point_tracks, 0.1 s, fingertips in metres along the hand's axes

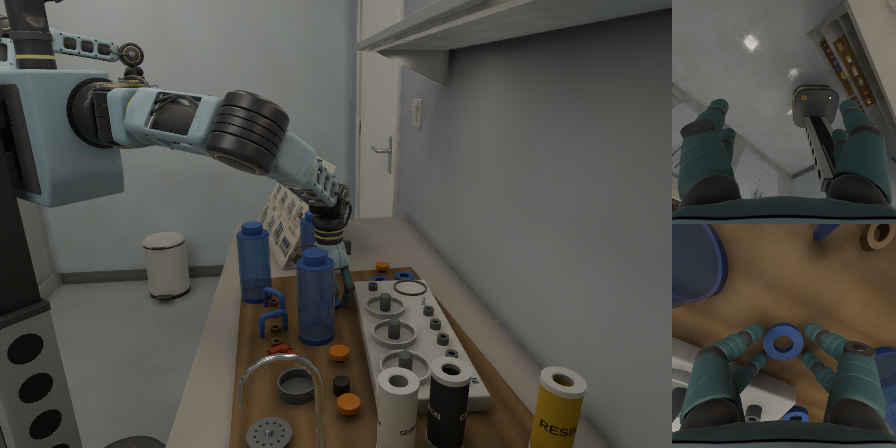R -15 160 926, 0 95 32, -56 -26 78, 40, tips 19 -28 131, 19 28 131, -19 28 131, -19 -28 131. L -604 -288 1335, 0 95 31, 84 17 -52, 112, tips 19 66 131, 19 -66 131, -19 -66 131, -19 66 131. Base. Camera 470, 0 -95 -32
0: (328.0, 245.5, 0.888)
1: (336.2, 303.0, 0.903)
2: (320.7, 291.8, 0.950)
3 thumb: (0.019, -0.028, 0.131)
4 index: (0.019, 0.028, 0.131)
5 middle: (-0.019, 0.028, 0.131)
6 ring: (-0.019, -0.028, 0.131)
10: (134.9, 89.8, 1.297)
11: (153.7, 131.5, 1.301)
12: (128.4, 129.1, 1.369)
13 thumb: (0.019, 0.066, 0.131)
14 index: (0.019, -0.066, 0.131)
15 middle: (-0.019, -0.066, 0.131)
16 ring: (-0.019, 0.066, 0.131)
base: (0.000, 0.000, 0.000)

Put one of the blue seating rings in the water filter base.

0: (327.9, 247.8, 0.889)
1: (336.2, 305.2, 0.904)
2: (320.7, 293.9, 0.951)
3 thumb: (0.019, -0.029, 0.131)
6 ring: (-0.019, -0.028, 0.132)
10: (134.8, 89.8, 1.297)
11: (153.7, 131.4, 1.300)
12: (128.3, 129.0, 1.369)
